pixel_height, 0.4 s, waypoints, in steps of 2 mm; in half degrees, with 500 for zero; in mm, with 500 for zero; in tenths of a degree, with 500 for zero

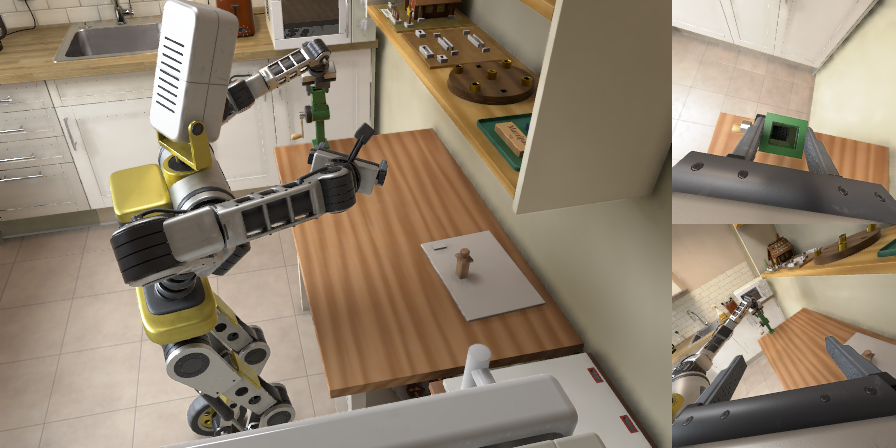R 18 562 920, 15 30 94, 95 20 -22, 110. L -79 818 1777, -6 84 54, 98 -6 19, 51. Base. Camera 1854, -1 62 79, 100 2 0

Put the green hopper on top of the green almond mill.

R351157646 L318090516493500505492 B500500500
